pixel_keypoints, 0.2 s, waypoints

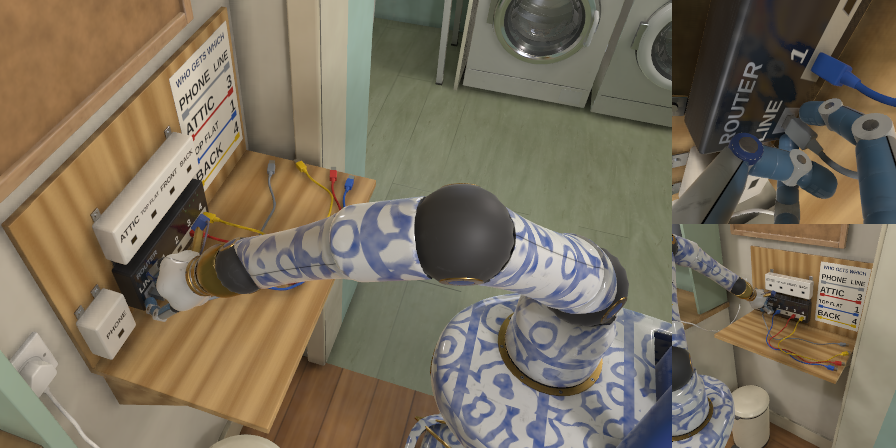R -295 104 939, -69 20 69, 57 74 36, 32, tips 0 29 102, 19 11 146, -15 14 149. Base. Camera 827, 0 -68 -73

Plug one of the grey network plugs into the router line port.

R355579501307579502326608500t500499500i500500500m504492496 B500500500
